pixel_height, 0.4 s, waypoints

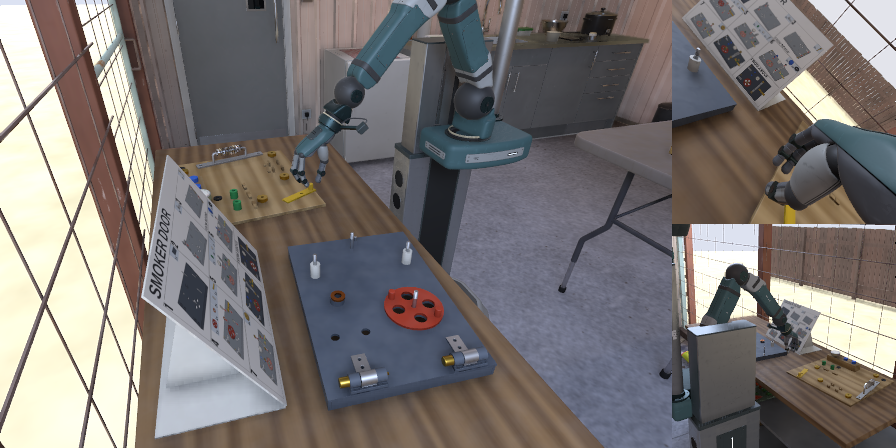R -57 470 963, 0 100 -1, -89 0 -45, 21, tips 15 29 124, 24 65 125, 6 65 125. Base. Camera 581, 1 53 85, 100 -1 0

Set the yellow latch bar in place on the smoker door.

R309167081501528500501t500500500i500499499m500500499 B500500500
